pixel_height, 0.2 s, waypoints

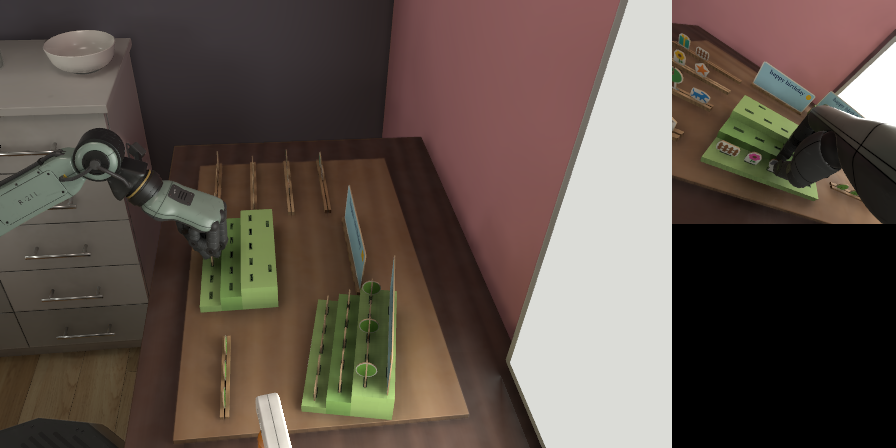R -206 737 830, 13 99 2, 99 -13 -7, 0, tips 20 47 148, 23 62 150, 8 54 76, -14 52 67. Base. Camera 797, 2 63 78, 100 -3 0

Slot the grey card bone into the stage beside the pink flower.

R211250059t501511496i502489496m500500500r500500500 B500500500
